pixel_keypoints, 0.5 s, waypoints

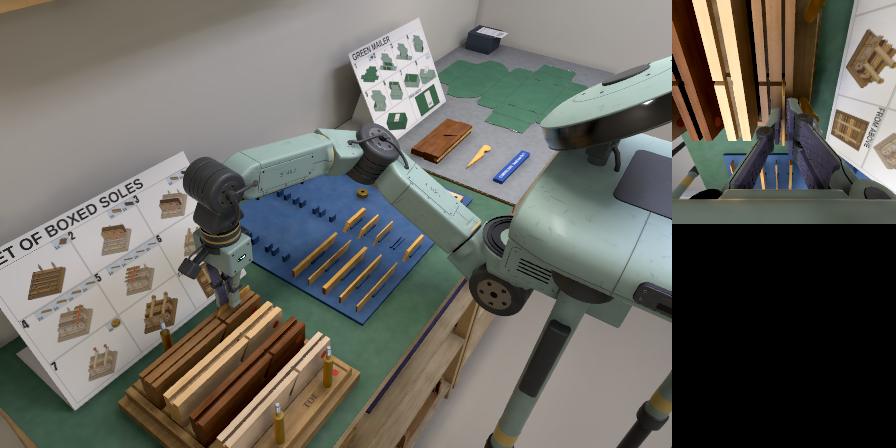R -190 130 925, -3 77 64, -81 -40 43, 6. Base. Camera 831, 3 -77 -64

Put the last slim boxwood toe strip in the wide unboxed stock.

R408493509420574507407562509
